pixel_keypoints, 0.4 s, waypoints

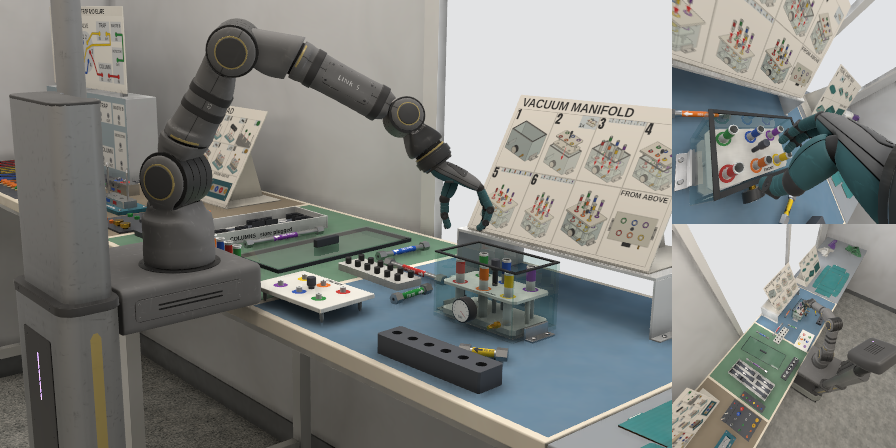R 227 -2 1610, 2 97 22, 98 3 -21, 46, tips 12 10 105, 18 70 106, 3 67 105. Base. Camera 553, 0 -97 -23

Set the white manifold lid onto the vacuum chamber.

R598398520583497513611495527t500505500i500493500m500494500 B500500500
